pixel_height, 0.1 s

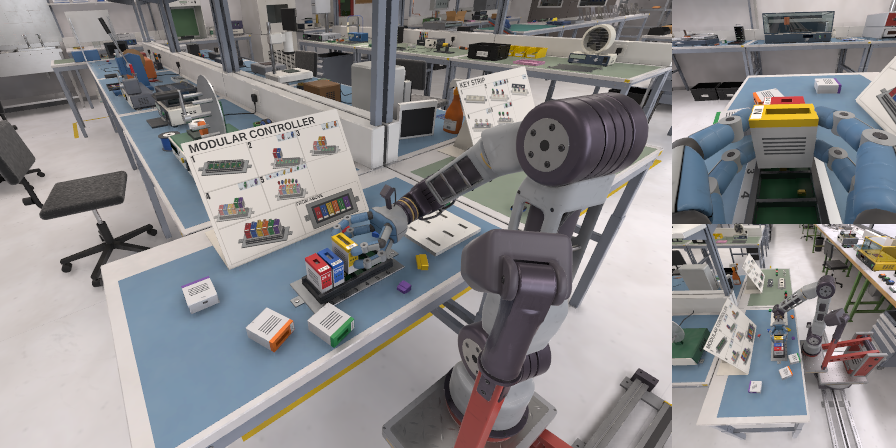R 9 441 572, -81 19 -56, -57 0 82, 51, tips 18 -33 145, 18 34 146, -18 34 146, -18 -34 146. Base. Camera 520, -2 55 83, 100 4 0

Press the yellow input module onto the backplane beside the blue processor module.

R347247080500500500485t500528491i500460485m500460485r500539485 B500500500
